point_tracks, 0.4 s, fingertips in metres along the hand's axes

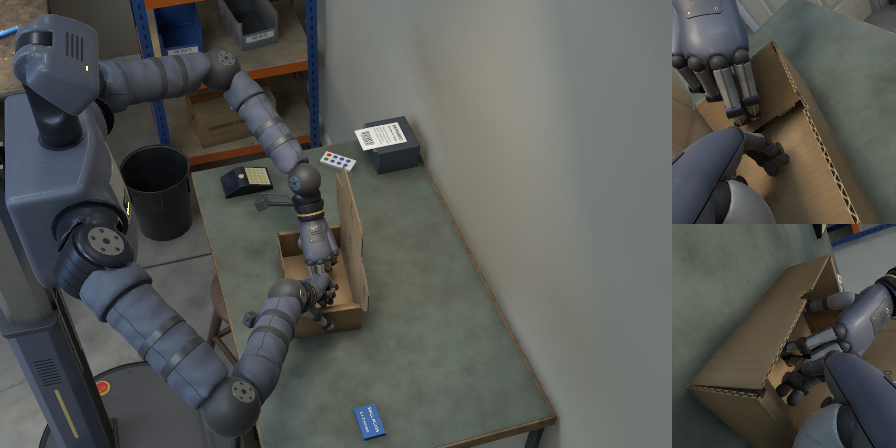R -18 189 1853, 52 58 63, -13 -67 73, 53, tips 15 13 124, 23 81 125, 6 80 126, -10 40 66, -22 39 59. L -52 113 1970, 1 68 74, -27 -71 65, 72, tips 16 -3 125, 24 -92 125, 6 -88 125, -10 -41 60, -22 -40 55. Base. Camera 1543, 0 -68 -74
0: (295.5, 281.6, 1.778)
1: (328.5, 325.4, 1.827)
2: (324.2, 299.8, 1.880)
3 thumb: (0.015, 0.013, 0.124)
4 index: (0.023, 0.081, 0.125)
5 middle: (0.006, 0.080, 0.126)
6 ring: (-0.010, 0.040, 0.066)
7 little: (-0.022, 0.039, 0.059)
10: (310.2, 237.9, 1.881)
11: (306.9, 258.2, 2.000)
12: (317.4, 288.7, 1.940)
13 thumb: (0.016, -0.003, 0.125)
14 index: (0.024, -0.092, 0.125)
15 middle: (0.006, -0.088, 0.125)
16 ring: (-0.010, -0.041, 0.060)
17 little: (-0.022, -0.040, 0.055)
base: (0.000, 0.000, 0.000)

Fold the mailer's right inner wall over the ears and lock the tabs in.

0: (296.9, 282.1, 1.780)
1: (329.6, 324.9, 1.830)
2: (325.6, 301.3, 1.880)
3 thumb: (0.015, 0.018, 0.124)
4 index: (0.024, 0.081, 0.126)
5 middle: (0.006, 0.075, 0.126)
10: (309.9, 240.9, 1.893)
11: (306.0, 260.3, 2.013)
12: (316.7, 292.1, 1.951)
13 thumb: (0.016, -0.002, 0.124)
14 index: (0.024, -0.093, 0.125)
15 middle: (0.006, -0.093, 0.126)
16 ring: (-0.010, -0.040, 0.063)
17 little: (-0.021, -0.040, 0.058)
